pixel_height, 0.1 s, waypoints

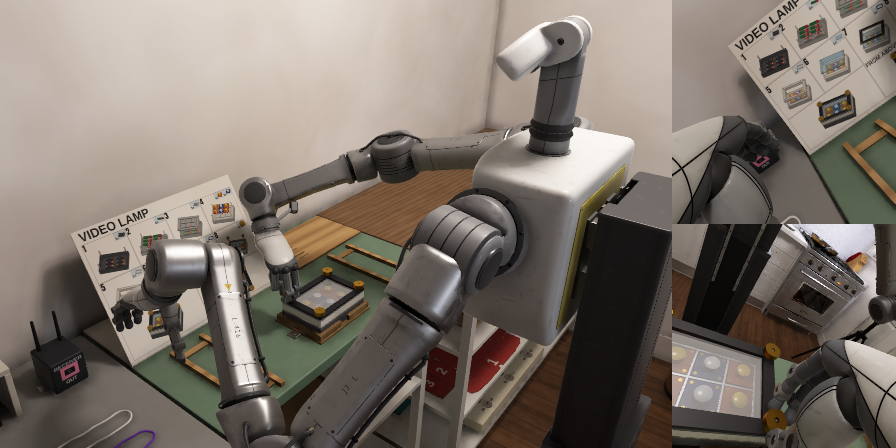R -109 754 1144, 1 100 -1, 44 -2 -90, 13, tips 16 35 134, 28 66 135, 7 62 134, -11 47 60. L -313 668 864, 0 100 0, 78 0 -63, 104, tips 7 24 126, 25 -126 126, 7 -126 127, -11 -127 123. Base. Camera 830, 0 45 89, 100 -1 0

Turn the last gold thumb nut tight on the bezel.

R285293076500505500488t503533485i495482493m498491496r500500500 L158338162500500500500t500499500m500501500r500500500 B500500500
